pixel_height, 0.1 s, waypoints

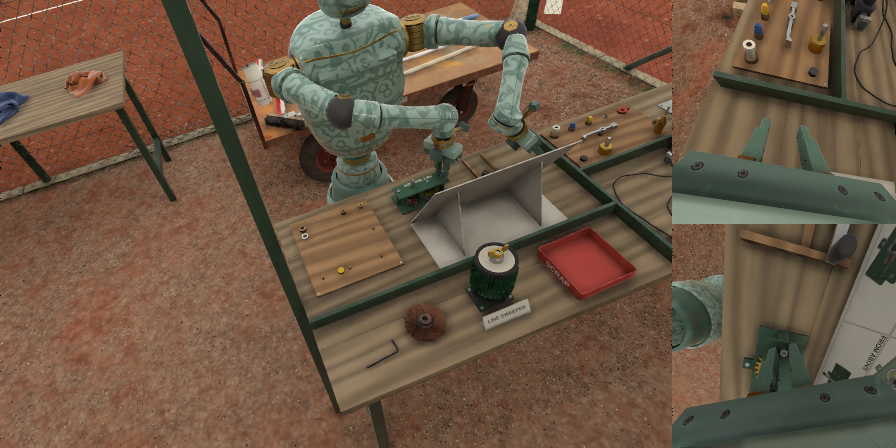R 203 955 1050, 1 100 0, 71 -1 -70, 15. L 506 950 1113, 60 77 21, 32 1 -95, 37. Base. Camera 1025, -11 73 67, 99 15 0

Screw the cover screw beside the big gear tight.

R441172070500443501500 L533147075 B500500500
